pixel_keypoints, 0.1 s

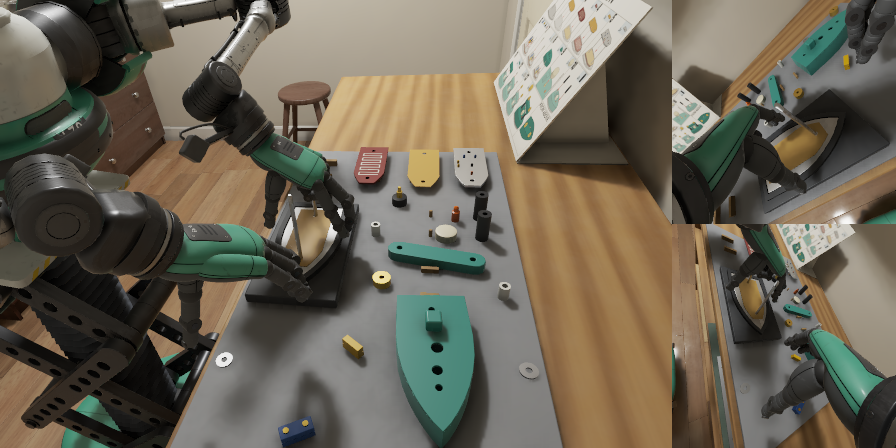R -102 90 475, 9 80 60, 79 -42 44, 96, tips 15 -12 123, 21 106 124, 4 106 125, -13 107 122, -28 104 102. L -43 0 652, 10 79 61, -97 -7 24, 96, tips 15 12 123, 24 -105 125, 6 -106 125, -10 -40 70, -22 -38 63. Base. Camera 442, -9 -80 -60

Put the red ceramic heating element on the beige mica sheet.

R376489500t500500500 L457385494435491494506498495t500490502i500506501m500505500r500500495l500499498 B500500500
